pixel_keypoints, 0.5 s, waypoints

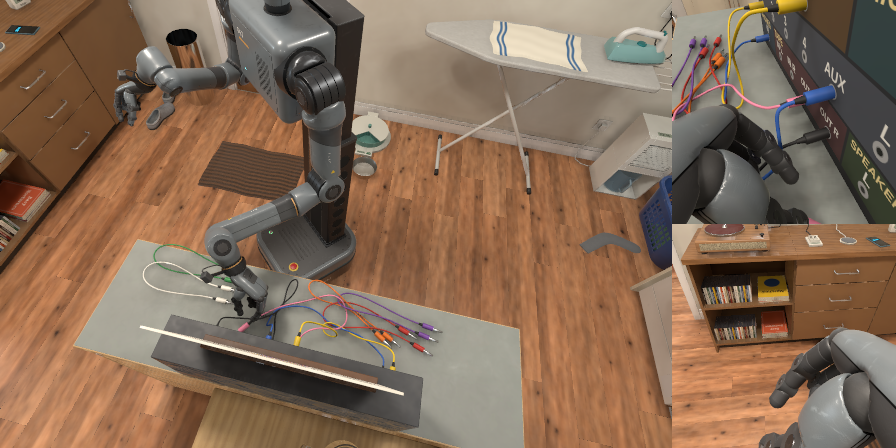R -660 -332 1138, -26 86 43, -79 -44 41, 11, tips 17 27 124, 25 65 125, 6 44 75, -13 40 67. L -246 249 1003, -25 84 49, -96 -27 -3, 11, tips 17 -27 124, 25 -65 125, 6 -44 75, -13 -40 67. Base. Camera 1076, 5 -52 -85

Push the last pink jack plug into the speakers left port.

R292284500294344502290341498t500500500i500500500m500500499r500500500 L425590507409628514416635510t500499500i500500500m500500500r500500500 B500500500
